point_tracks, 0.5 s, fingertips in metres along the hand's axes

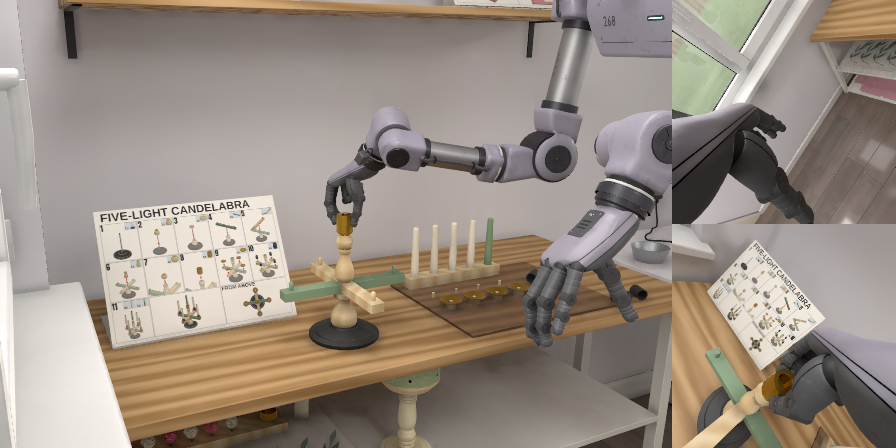R 19 -10 1398, 0 97 25, -77 -16 62, 27, tips 14 24 124, 22 68 126, 5 66 125, -12 43 56, -28 40 51. L 294 117 787, 17 98 12, 98 -18 9, 96, tips 15 12 123, 26 -105 124, 5 -106 125, -16 -106 122, -40 -102 103. Base. Camera 618, 0 -97 -26
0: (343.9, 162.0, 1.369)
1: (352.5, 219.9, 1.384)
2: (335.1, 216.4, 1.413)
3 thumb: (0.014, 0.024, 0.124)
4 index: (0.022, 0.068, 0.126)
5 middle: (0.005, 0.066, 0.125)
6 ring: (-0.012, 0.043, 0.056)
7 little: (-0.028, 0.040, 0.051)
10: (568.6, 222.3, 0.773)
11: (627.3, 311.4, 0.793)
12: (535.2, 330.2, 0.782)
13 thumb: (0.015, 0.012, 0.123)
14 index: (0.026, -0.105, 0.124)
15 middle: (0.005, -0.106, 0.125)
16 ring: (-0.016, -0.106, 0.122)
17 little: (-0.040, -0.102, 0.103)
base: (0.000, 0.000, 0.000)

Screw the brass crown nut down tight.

0: (343.1, 161.7, 1.367)
1: (341.3, 219.7, 1.382)
2: (344.0, 216.1, 1.413)
3 thumb: (0.018, 0.051, 0.115)
4 index: (0.021, 0.053, 0.122)
5 middle: (0.005, 0.055, 0.121)
6 ring: (-0.012, 0.042, 0.056)
7 little: (-0.027, 0.040, 0.051)
10: (568.2, 222.2, 0.773)
11: (626.9, 311.2, 0.793)
12: (534.8, 330.1, 0.783)
